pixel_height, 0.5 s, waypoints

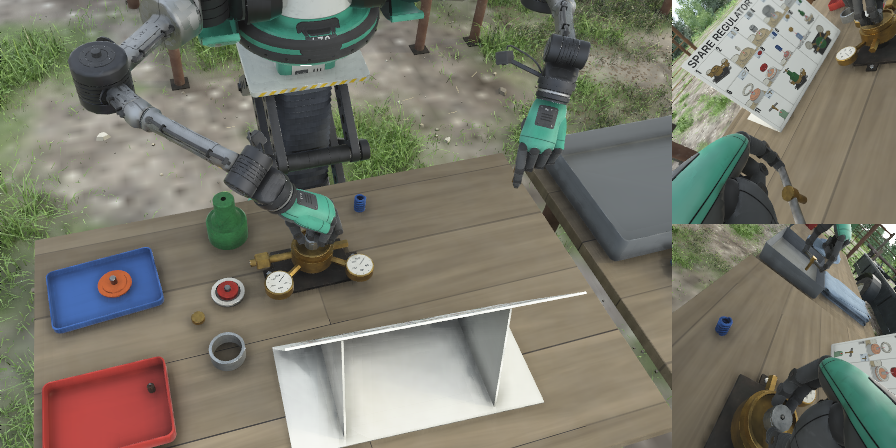R -8 891 718, -2 100 1, 99 1 15, 19, tips 16 29 124, 24 63 125, 6 64 125, -9 40 58, -21 40 53. L 382 839 858, 0 100 1, 32 -1 95, 43, tips 15 -8 125, 15 -85 125, 6 -45 63, -10 -43 56, -22 -42 51. Base. Camera 982, 3 76 64, 100 -4 0

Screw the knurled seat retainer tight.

R311237090499598499485t503532487i497484495m499483493r499502498l500501499 L519167142500500500485t501487500i502512500m500500500r500500500l501501500 B500500500
